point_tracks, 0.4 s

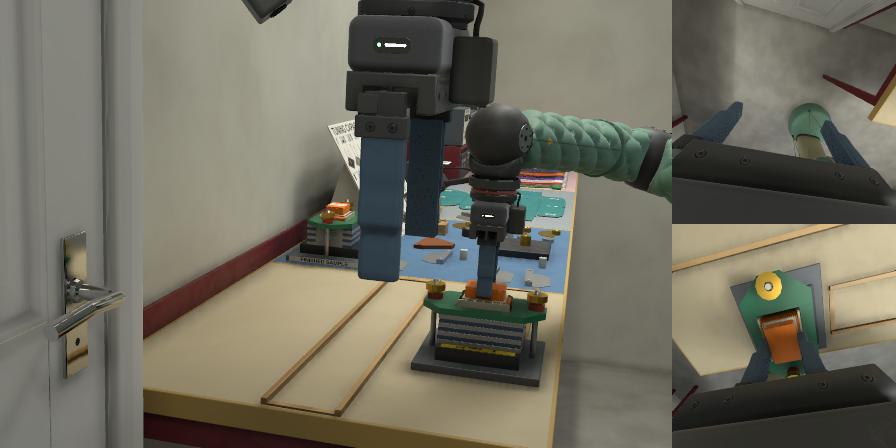R 211 84 1210, -4 98 19, 28 -17 94, 37. L 39 6 499, -4 98 19, 27 -18 95, 110. Base. Camera 422, 4 -98 -19
0: (492.1, 198.6, 1.187)
1: (483.1, 287.8, 1.183)
2: (487.6, 278.0, 1.237)
10: (414.2, 21.2, 0.476)
11: (422.4, 215.0, 0.560)
12: (376.5, 258.0, 0.438)
base: (0.000, 0.000, 0.000)

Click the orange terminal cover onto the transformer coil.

0: (492.2, 197.2, 1.186)
1: (482.6, 287.8, 1.176)
2: (488.3, 275.4, 1.244)
10: (414.6, 21.9, 0.476)
11: (422.6, 215.6, 0.561)
12: (376.8, 258.6, 0.438)
